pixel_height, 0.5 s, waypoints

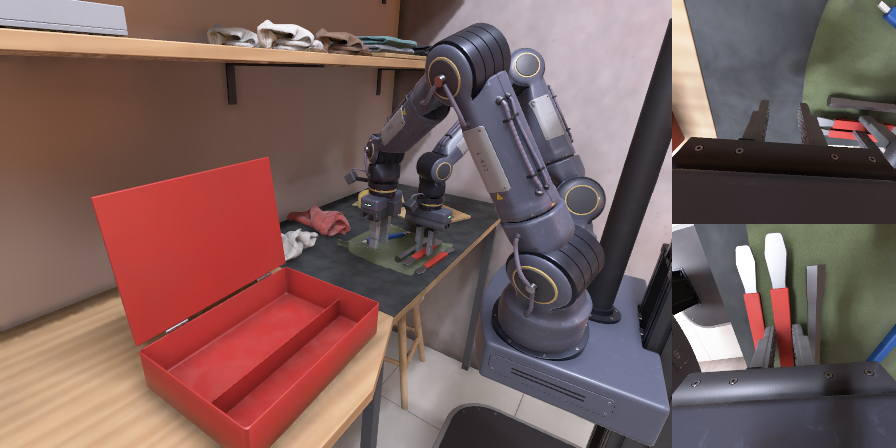R 248 441 921, 0 100 0, -76 0 65, 20. L 114 383 840, 0 100 0, 63 0 77, 34. Base. Camera 471, 1 38 93, 100 -2 0

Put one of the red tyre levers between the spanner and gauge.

R413240040500500500496 L378240087 B500500500
